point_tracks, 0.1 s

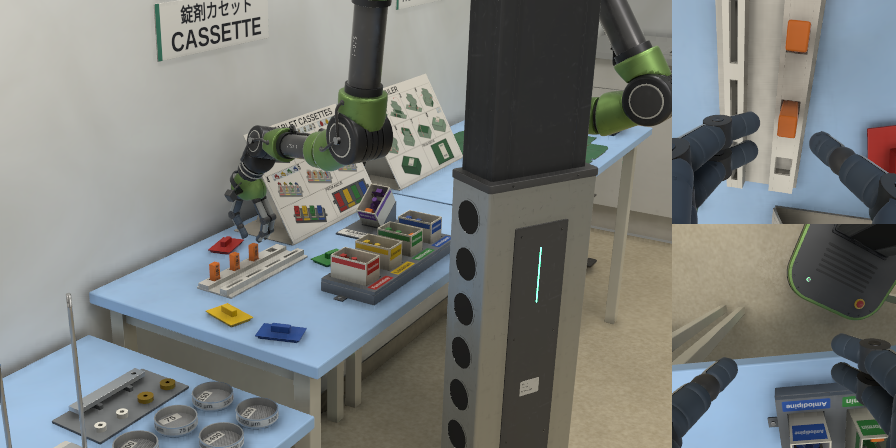R 397 -50 2168, -1 94 34, -55 28 -79, 68, tips 0 -43 145, 12 42 147, -12 42 147. L -196 22 2181, 7 95 30, -83 -11 55, 36, tips 0 27 145, 12 -26 147, -12 -26 146. Base. Camera 860, 0 -94 -35
0: (508.0, 152.3, 2.127)
1: (511.8, 196.9, 2.202)
2: (496.7, 206.8, 2.133)
3: (0.000, -0.043, 0.145)
4: (0.012, 0.042, 0.147)
5: (-0.012, 0.042, 0.147)
10: (247.0, 183.4, 2.145)
11: (242.9, 231.0, 2.197)
12: (261.5, 233.7, 2.166)
13: (0.000, 0.027, 0.145)
14: (0.012, -0.026, 0.147)
15: (-0.012, -0.026, 0.146)
base: (0.000, 0.000, 0.000)

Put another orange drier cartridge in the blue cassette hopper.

0: (508.1, 152.4, 2.127)
1: (511.9, 197.0, 2.203)
2: (496.7, 206.9, 2.133)
10: (246.0, 184.3, 2.147)
11: (241.9, 231.9, 2.198)
12: (260.6, 234.7, 2.167)
13: (0.000, 0.028, 0.145)
14: (0.012, -0.026, 0.146)
